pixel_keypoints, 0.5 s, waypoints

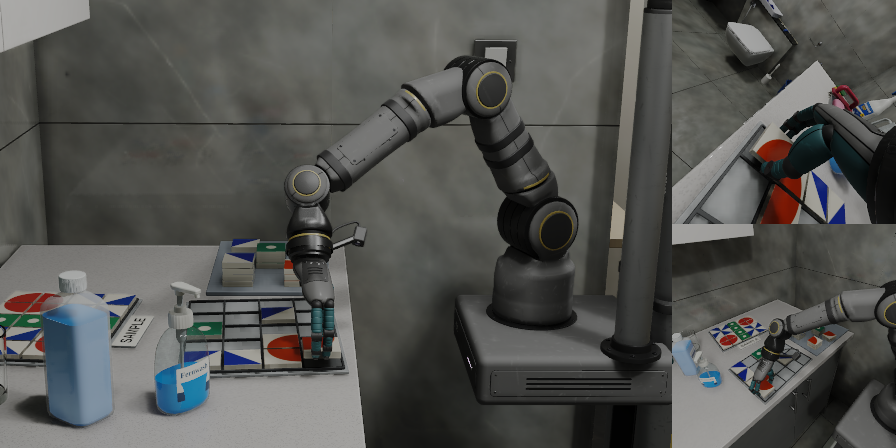R -21 164 1406, -1 96 27, 9 27 -96, 46, tips 13 9 105, 18 68 105, 3 69 105. Base. Camera 1490, 1 -96 -27

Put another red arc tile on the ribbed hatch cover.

R486568504483679499487701509t501512499i499492499m500496499 B500500500
